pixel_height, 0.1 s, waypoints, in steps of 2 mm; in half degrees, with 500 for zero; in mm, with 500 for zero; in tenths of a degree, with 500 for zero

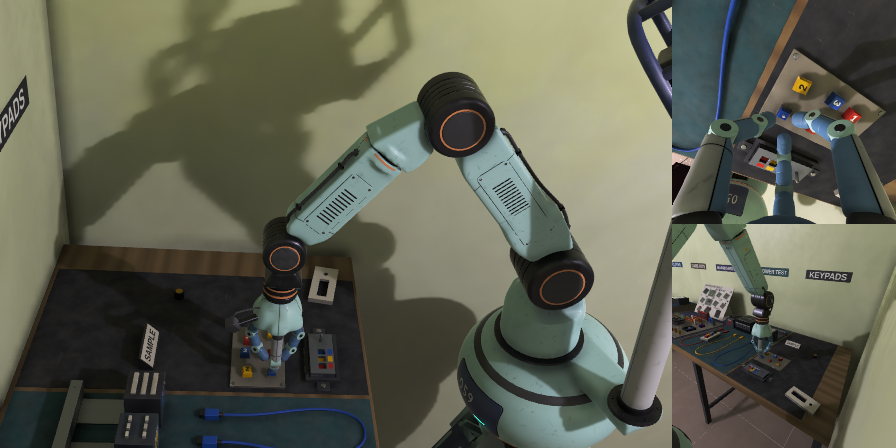R -7 987 1041, -1 100 0, -8 0 100, 22, tips 0 -19 147, 16 10 146, -16 10 146. Base. Camera 1883, 6 55 83, 99 -11 0

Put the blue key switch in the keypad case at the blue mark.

R271362442500500500501t500500500i501500500m499500500 B499500500
